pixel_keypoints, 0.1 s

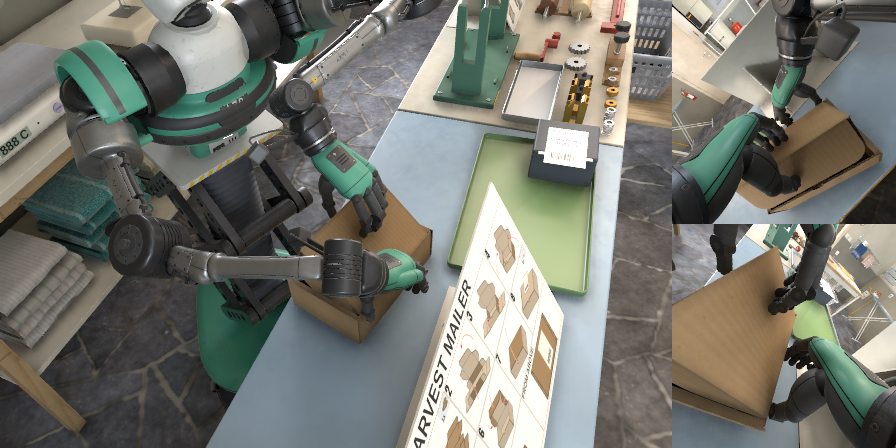R 83 120 868, 9 68 73, 66 -59 47, 70, tips 14 5 124, 21 89 125, 4 89 125, -12 90 121, -28 92 108. L 23 -5 890, 10 69 72, -78 -40 48, 56, tips 14 -9 124, 21 -79 125, 4 -81 125, -12 -75 121, -28 -77 109. Base. Camera 784, -9 -68 -73

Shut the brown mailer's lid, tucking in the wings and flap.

R548538500531637499567581501t500500500i500500500m500500500r500500500l500500500 L510418500499486499533512503t501497500i500501500m500500500r500500500l500500500 B500500500
